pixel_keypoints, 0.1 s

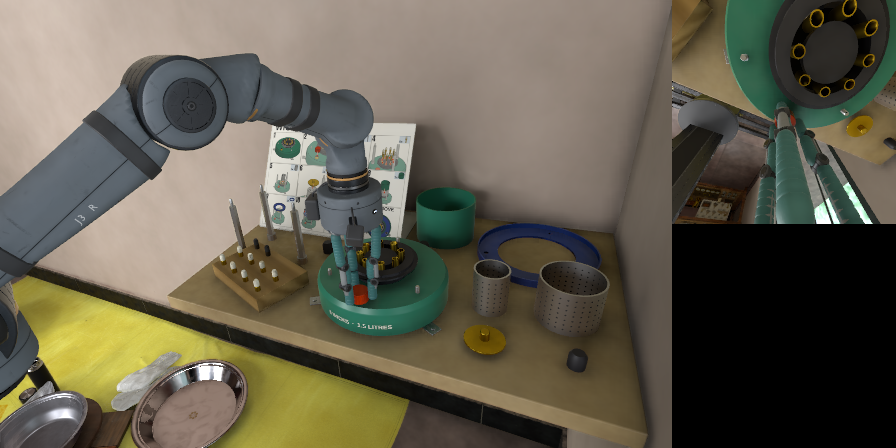R 40 117 712, 11 88 45, 71 -39 59, 31. Base. Camera 523, -11 -88 -46

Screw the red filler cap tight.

R516508499513606506530589494 B500500500
